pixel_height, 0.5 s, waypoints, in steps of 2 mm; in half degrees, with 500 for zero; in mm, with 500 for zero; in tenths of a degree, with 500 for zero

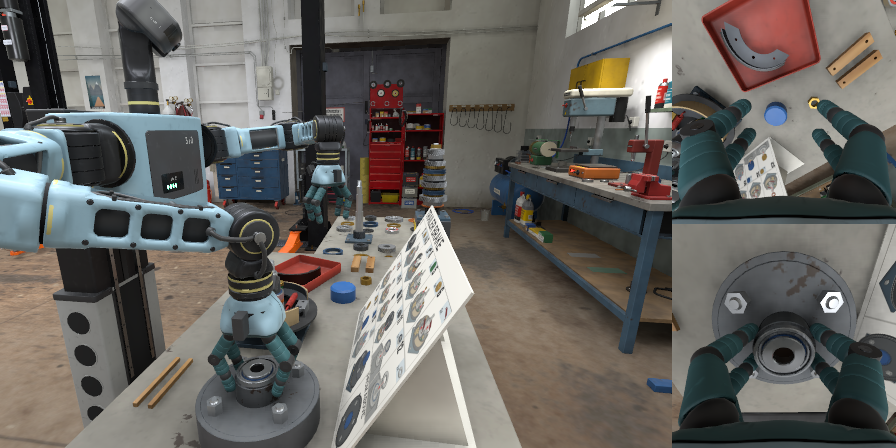R -117 346 454, 0 100 0, 99 0 -15, 52, tips 19 -34 131, 19 34 131, -19 35 131, -19 -34 131. L -21 217 936, 0 100 0, 80 0 60, 68, tips 19 42 131, 19 -42 131, -19 -41 131, -19 42 131. Base. Camera 1258, 0 25 97, 100 1 0

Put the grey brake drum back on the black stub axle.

R256357471500500500481t500536486i500448474m500448474r500551474 L328214520500500500474t500486500i500513500m500512500r500487500 B500500500
